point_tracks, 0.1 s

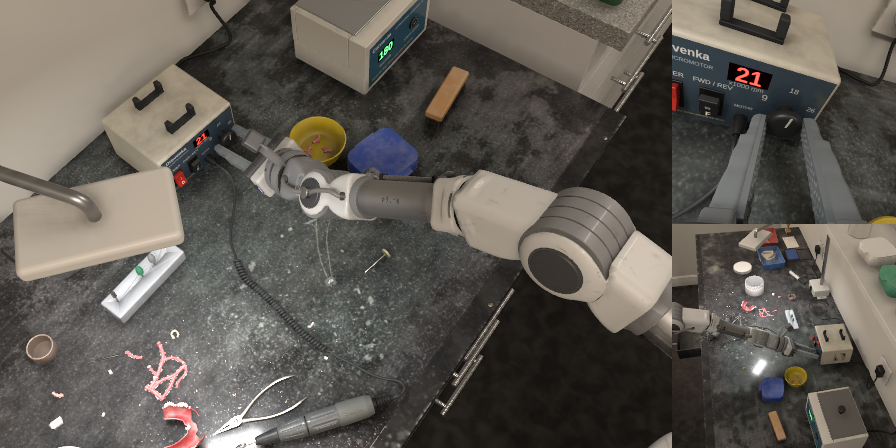R -161 -127 1091, -63 -36 69, 63 -76 17, 30. Camera 921, -2 -51 -86
0: (274.7, 164.4, 1.008)
1: (220.0, 152.5, 1.087)
2: (240.9, 128.6, 1.095)

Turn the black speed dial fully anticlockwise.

0: (272.3, 172.7, 1.011)
1: (222.0, 153.4, 1.092)
2: (238.4, 128.4, 1.089)
